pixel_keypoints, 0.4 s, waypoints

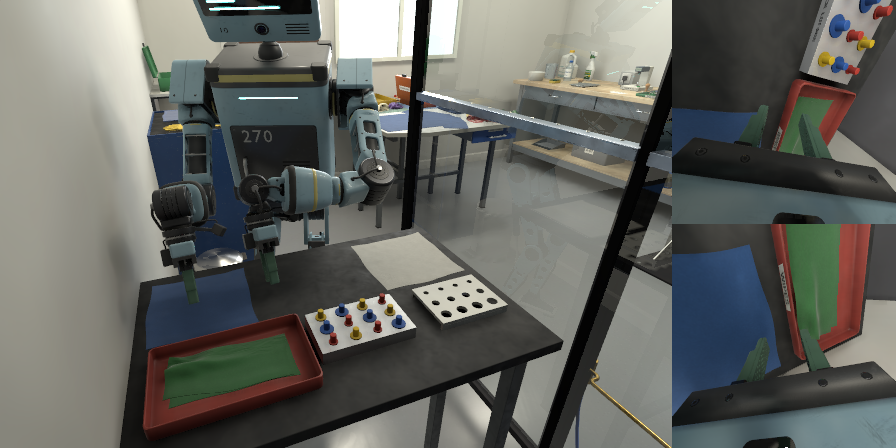R -315 159 864, 19 98 5, 34 -2 -94, 44. L -152 126 923, 20 98 4, 36 -3 -93, 44. Base. Camera 629, -2 -89 -45

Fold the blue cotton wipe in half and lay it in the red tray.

R346527499357603499357611499 L425505498438581499433577499 B456484517
